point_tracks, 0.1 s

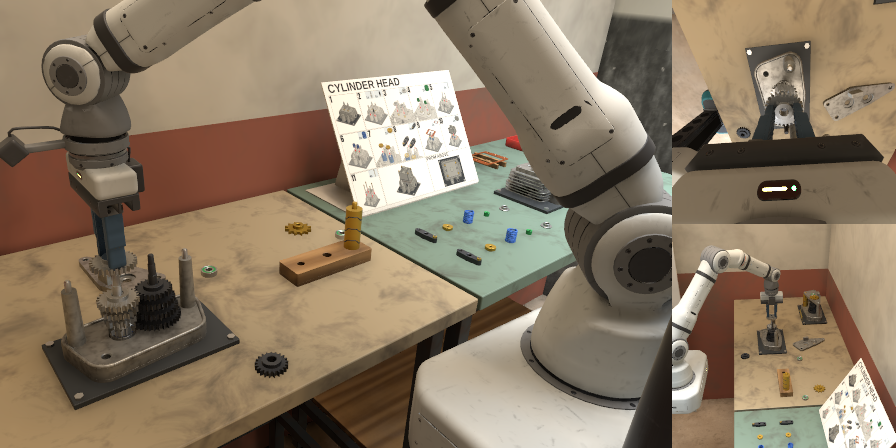R -282 35 699, -6 90 42, -63 -36 69, 26. Base. Camera 496, 6 -90 -42
0: (98.7, 159.8, 0.648)
1: (117.1, 258.2, 0.683)
2: (104.3, 243.6, 0.714)
base: (0.000, 0.000, 0.000)

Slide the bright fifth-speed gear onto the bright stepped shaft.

0: (99.8, 165.9, 0.650)
1: (116.6, 262.0, 0.689)
2: (106.6, 250.5, 0.713)
